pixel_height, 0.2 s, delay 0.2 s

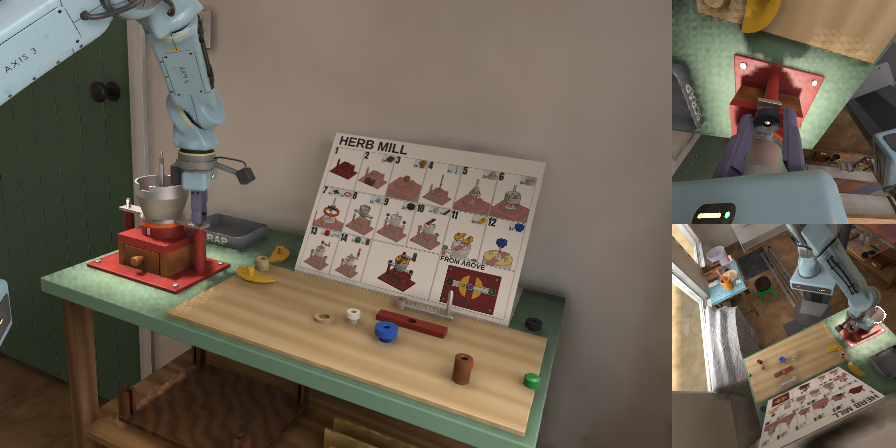R -230 303 948, 1 100 0, 1 0 -100, 33. Base. Camera 429, 2 30 95, 100 -7 0

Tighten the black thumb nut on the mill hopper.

R199216123500469500500 B500500500
